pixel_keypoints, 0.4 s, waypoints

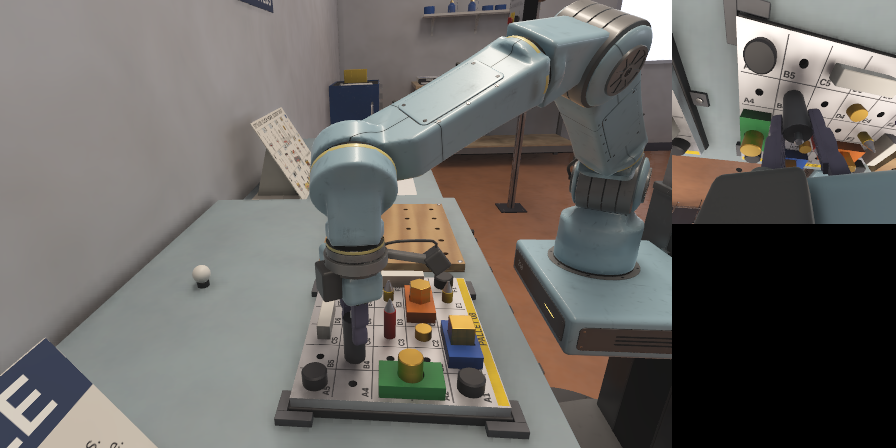R 26 126 480, 5 92 38, -32 -35 88, 25. Base. Camera 359, -5 -92 -38

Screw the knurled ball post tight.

R507522503506667527515653476 B500500500
